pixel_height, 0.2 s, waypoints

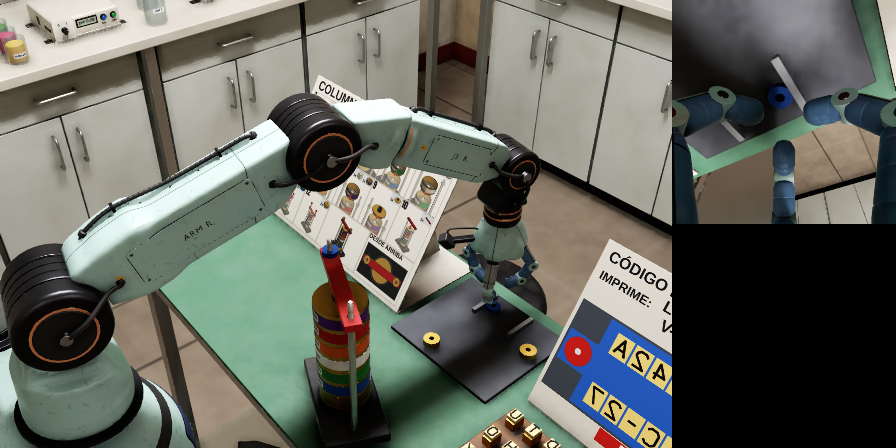R 240 869 980, 0 100 -1, 38 1 92, 33, tips 0 -25 132, 21 12 132, -22 12 132. Base. Camera 922, -2 59 81, 100 4 0

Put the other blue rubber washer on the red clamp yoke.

R493287053500500499501t500499500i500500500m500500500 B500500500
